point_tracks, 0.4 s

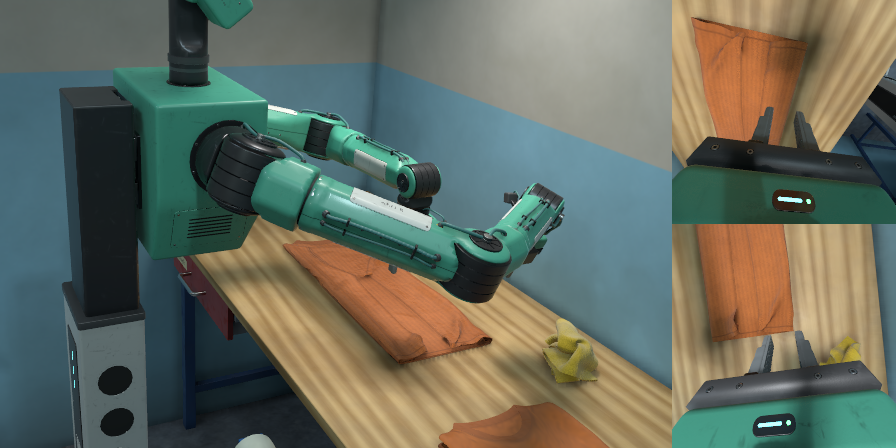R 362 107 1688, -25 70 67, 88 -12 46, 33. L 143 91 1675, -13 87 48, -89 11 -45, 31. Base. Camera 1696, 6 -93 -37
0: (522.0, 234.1, 1.608)
1: (489.9, 273.4, 1.676)
2: (508.6, 269.8, 1.700)
10: (410.2, 216.9, 1.618)
11: (390.2, 266.3, 1.664)
12: (410.2, 263.1, 1.687)
base: (0.000, 0.000, 0.000)

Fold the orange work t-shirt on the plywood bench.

0: (518.9, 253.4, 1.625)
1: (487.2, 291.5, 1.693)
2: (505.8, 287.7, 1.717)
10: (408.1, 236.1, 1.635)
11: (388.4, 284.4, 1.681)
12: (408.2, 281.1, 1.704)
base: (0.000, 0.000, -0.001)
